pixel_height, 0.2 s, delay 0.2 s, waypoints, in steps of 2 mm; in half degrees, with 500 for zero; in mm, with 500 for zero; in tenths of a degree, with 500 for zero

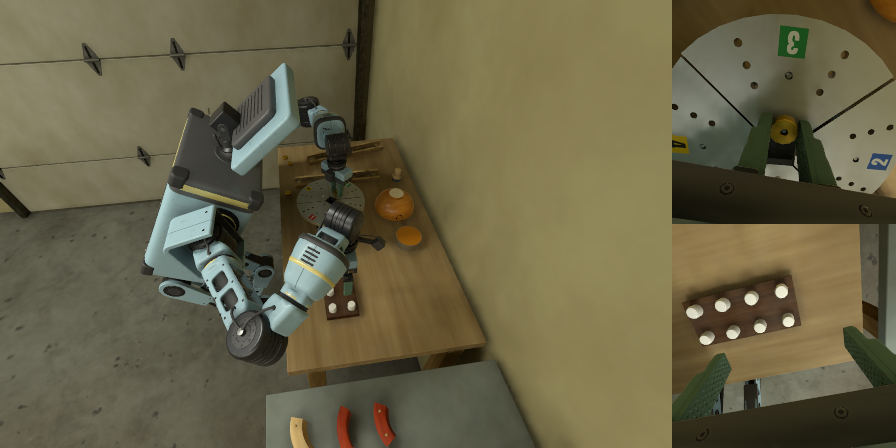R 19 744 496, 1 100 0, 14 0 -99, 110. L 0 827 910, -1 100 0, 72 0 -70, 24. Base. Camera 1769, 0 74 67, 100 0 0

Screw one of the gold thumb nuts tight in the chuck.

R343271513500500501500 L335190471499610500476 B500499500
